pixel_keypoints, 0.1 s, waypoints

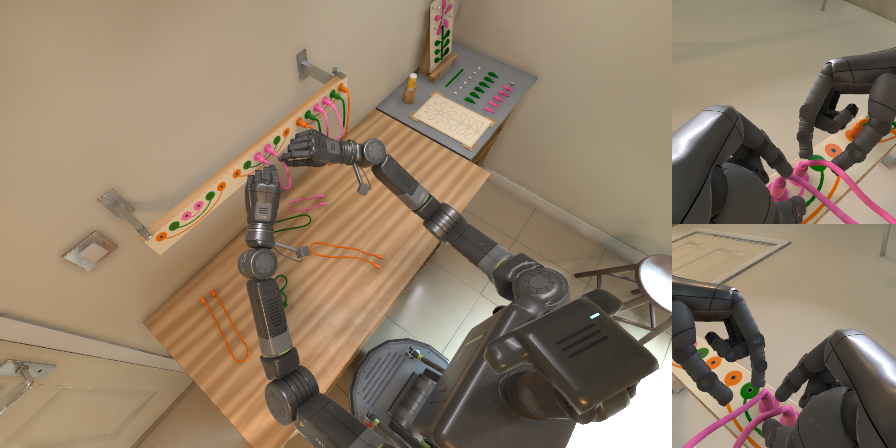R -124 -158 820, -96 17 24, -27 -17 -95, 8, tips 15 30 124, 15 64 126, 7 44 74, -10 40 66, -21 39 60. L -159 -120 804, -11 -70 70, -23 70 67, 9, tips 15 -30 125, 15 -64 126, 6 -44 75, -10 -40 66, -22 -39 60. Base. Camera 1100, -2 -48 -88

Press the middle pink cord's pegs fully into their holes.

R491384507449403510442396502t500500500i500500500m500500499r500500499l500500499 L429469506430426502431415509t500500500i500500500m500501499r500500500l500500499 B500500500
